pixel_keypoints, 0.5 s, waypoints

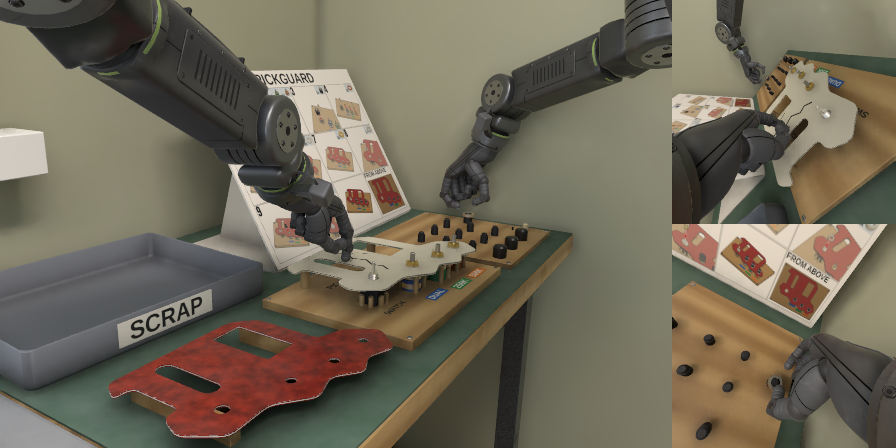R 230 -27 1062, 10 99 -5, -70 11 71, 15, tips 14 20 90, 14 59 91, 6 36 63, -8 34 56, -18 33 50. L -22 45 720, -6 91 40, -58 30 -76, 0, tips 28 -66 80, 25 -81 105, 5 -33 54, -8 -32 50, -19 -32 46. Base. Camera 273, 1 -96 -26

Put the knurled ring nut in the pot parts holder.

R627368482640470494621470498t500500500i500500500m500500499r500500499l500500500 L486403499472553493485544498t500500500i499509501m500500500r500500500l500500500 B500500500
